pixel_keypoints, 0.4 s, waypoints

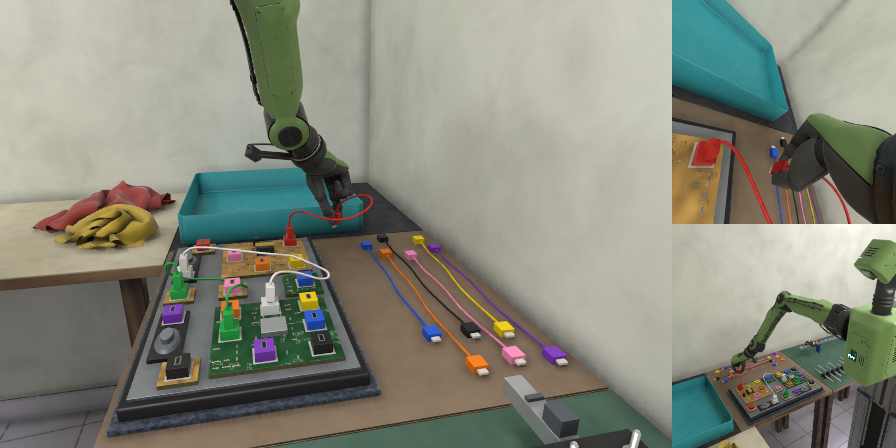R -2 -19 860, 27 92 29, 37 -37 85, 7, tips 16 31 126, 15 62 127, 7 44 68, -10 41 60. Base. Camera 359, -1 -95 -32

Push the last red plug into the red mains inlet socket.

R458395489483484490487478483t501508498i501492498m500500503r500499502 B500500500
